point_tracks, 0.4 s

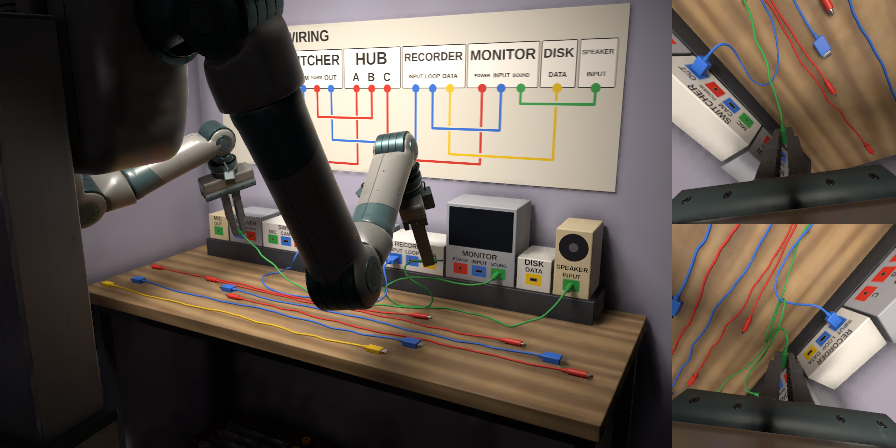R 193 71 1347, 31 81 49, 1 -52 85, 10. L -249 13 1626, 11 82 56, -87 35 -34, 10. Base. Camera 515, -3 -97 -24
0: (412.4, 209.7, 1.288)
1: (427.2, 260.5, 1.335)
2: (425.6, 252.4, 1.360)
10: (227.8, 188.0, 1.559)
11: (231.9, 230.2, 1.621)
12: (242.9, 226.0, 1.631)
base: (0.000, 0.000, 0.000)

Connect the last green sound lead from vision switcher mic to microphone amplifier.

0: (367.4, 204.8, 1.341)
1: (379.4, 251.6, 1.400)
2: (377.0, 246.6, 1.416)
10: (216.6, 186.3, 1.581)
11: (223.5, 227.8, 1.642)
12: (231.1, 225.9, 1.645)
